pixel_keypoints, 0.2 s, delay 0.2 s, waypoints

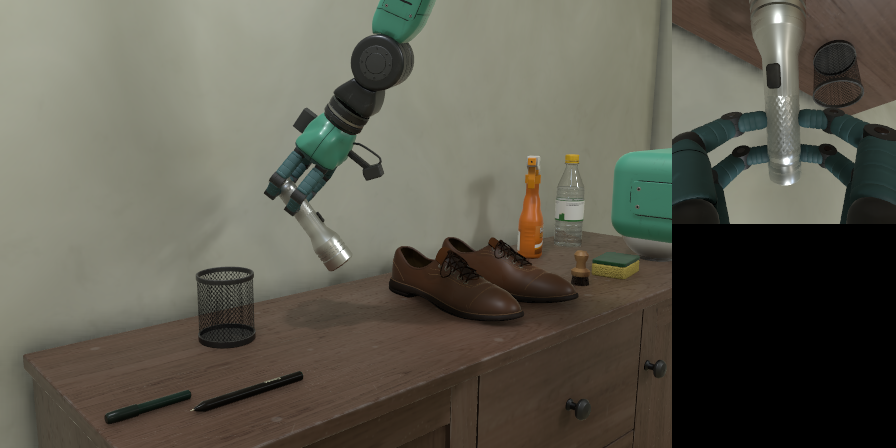R -75 -33 982, -55 73 42, -29 30 -91, 22, tips 18 -20 130, 18 19 130, -18 18 128, -18 -18 128. Camera 329, -1 -98 -17

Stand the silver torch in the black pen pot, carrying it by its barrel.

R479353474417419460410425472t501515491i500475484m500478487r500522487
